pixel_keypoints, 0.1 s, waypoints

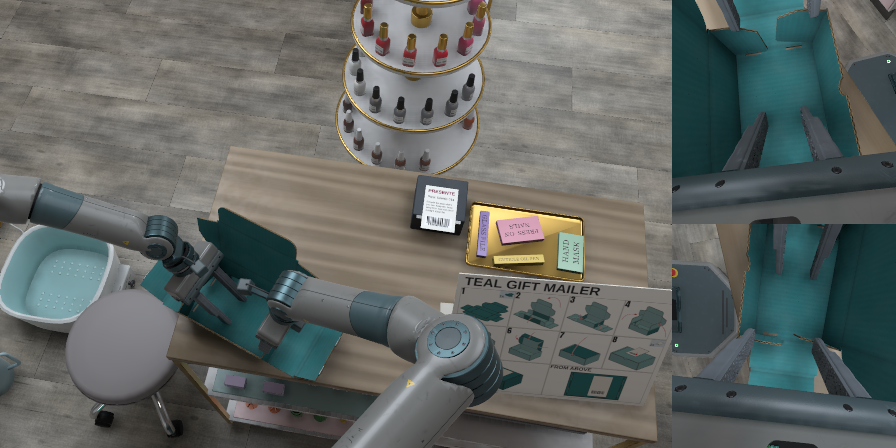R -123 218 1313, -19 37 91, 48 -77 41, 87. L -230 187 1396, 46 62 64, -49 77 -40, 50. Base. Camera 1339, -1 -47 -88

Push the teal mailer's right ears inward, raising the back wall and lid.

R449633508430682509454625506 L326553446360603461366593444 B500500501
